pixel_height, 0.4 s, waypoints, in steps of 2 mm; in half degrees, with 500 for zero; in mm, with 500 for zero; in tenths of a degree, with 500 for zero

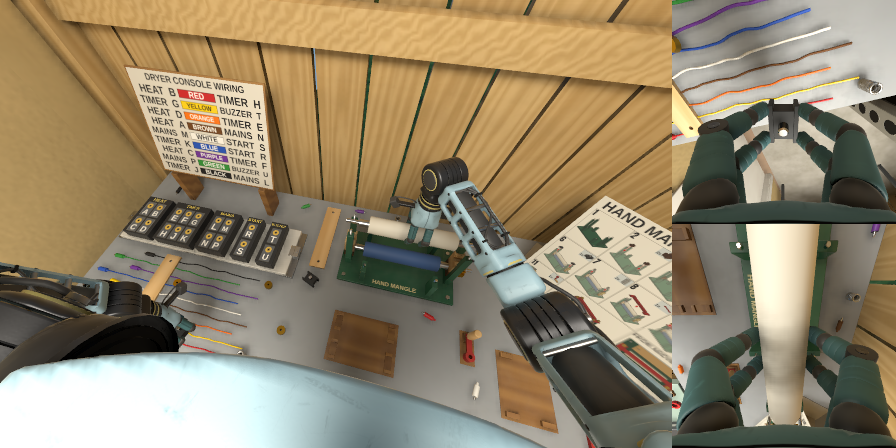R 219 597 361, 0 100 -1, 24 1 97, 42, tips 19 -29 130, 19 30 131, -19 30 131, -19 -29 131. L -406 700 132, 0 100 0, 87 0 -49, 26, tips 18 21 130, 19 -22 131, -19 -21 131, -19 21 131. Base. Camera 1617, 0 84 55, 100 0 0

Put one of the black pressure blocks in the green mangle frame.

R409243479501500500485t500525492i500461483m500461482r500538483 L179327459500500500486t500488496i500520493m500520493r500481493 B500500500
